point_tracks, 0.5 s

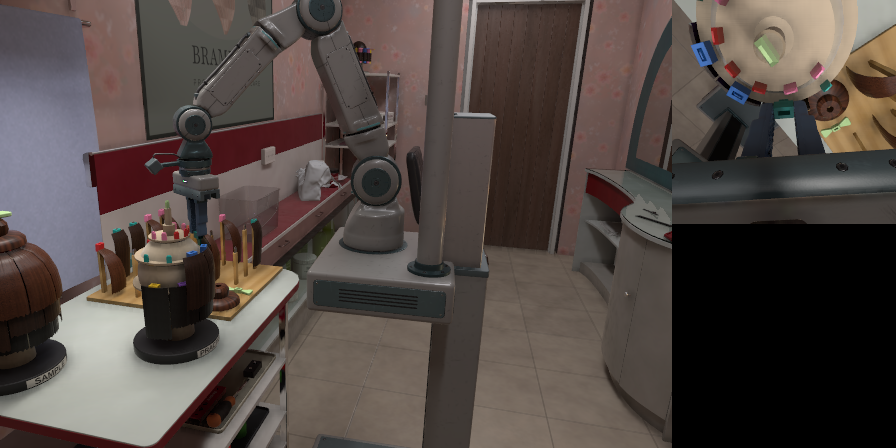R -298 10 1074, -2 96 27, -71 -20 67, 18. Base. Camera 1355, 2 -96 -27
0: (194.1, 172.7, 1.042)
1: (201.9, 229.6, 1.061)
2: (192.5, 225.9, 1.087)
base: (0.000, 0.000, 0.000)

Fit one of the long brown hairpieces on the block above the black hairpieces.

0: (195.1, 180.7, 1.047)
1: (202.0, 236.8, 1.068)
2: (194.2, 233.5, 1.090)
